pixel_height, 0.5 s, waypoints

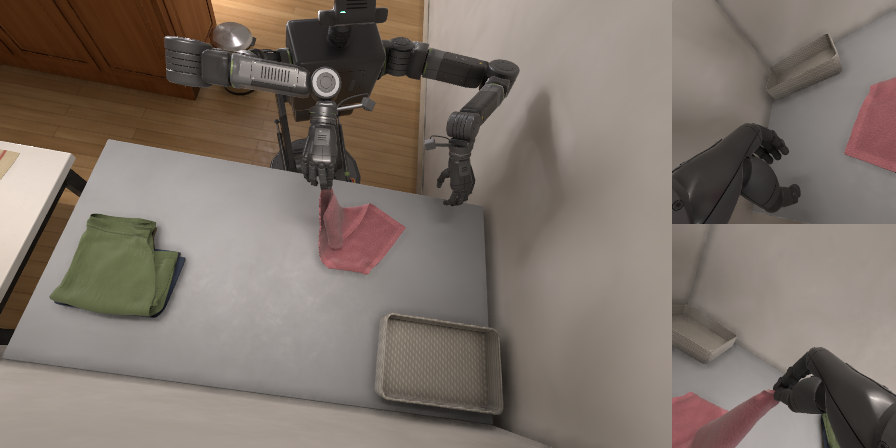R 63 709 390, 7 92 -38, -10 -37 -92, 0, tips 17 44 125, 22 52 126, 8 51 126, -12 47 122, -27 49 110. L 448 866 467, 0 100 0, -32 0 95, 45, tips 15 -17 124, 21 -77 125, 4 -77 125, -12 -77 122, -27 -80 109. Base. Camera 1039, 11 92 37, 99 -12 0

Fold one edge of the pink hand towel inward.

R310188291510501494500t504540476i496475488m497488493r500500500l500500500 L440191173500504500501t500500500i500500500m500500500l500500500 B500500500
